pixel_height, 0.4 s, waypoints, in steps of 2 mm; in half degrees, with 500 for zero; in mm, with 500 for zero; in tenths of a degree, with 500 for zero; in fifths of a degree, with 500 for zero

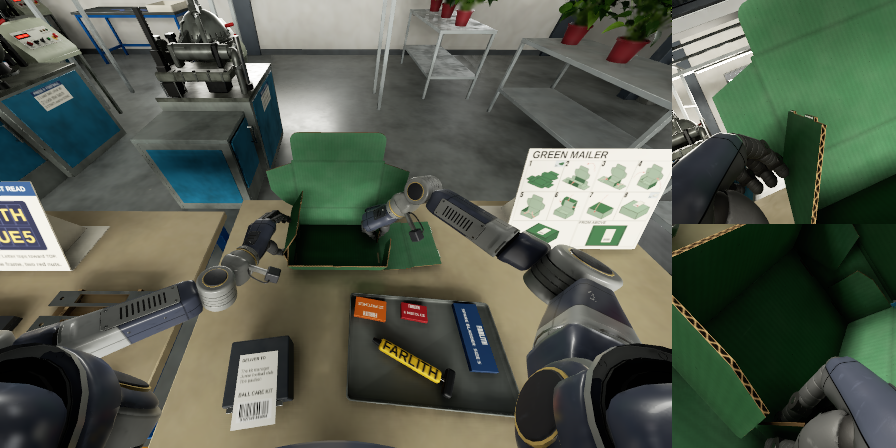R 128 579 439, 14 97 21, -99 15 0, 0, tips 15 36 125, 20 48 125, 4 48 123, -12 50 120, -27 48 108. L -143 508 388, 35 76 54, -2 58 -81, 71, tips 13 -1 124, 21 -88 125, 4 -86 125, -12 -87 121, -27 -89 109. Base. Head 0 50. Camera 1377, 0 77 64, 100 0 0

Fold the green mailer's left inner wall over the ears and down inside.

R375237392499500498501t504534484i498482492m500496498r500501500l501500500 L284236434496502503492t502494501i500502500m500499500r500498500l500498500 B500500500
